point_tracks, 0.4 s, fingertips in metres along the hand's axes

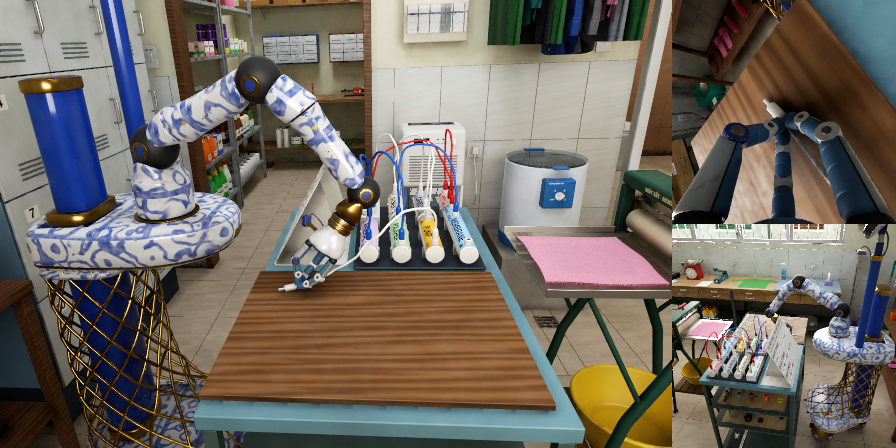R -81 133 1058, -57 81 15, 78 47 40, 0, tips 0 -6 144, 10 1 147, -6 1 147. Base. Camera 1345, -4 -93 -37
0: (329.3, 238.9, 1.040)
1: (296.4, 278.8, 1.054)
2: (303.5, 282.4, 1.062)
3 thumb: (0.000, -0.006, 0.144)
4 index: (0.010, 0.001, 0.147)
5 middle: (-0.006, 0.001, 0.147)
base: (0.000, 0.000, 0.000)

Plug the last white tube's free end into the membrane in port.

0: (329.5, 237.7, 1.040)
1: (293.6, 276.1, 1.051)
2: (306.7, 282.8, 1.066)
3 thumb: (0.000, 0.008, 0.136)
4 index: (-0.017, -0.010, 0.128)
5 middle: (0.020, -0.011, 0.128)
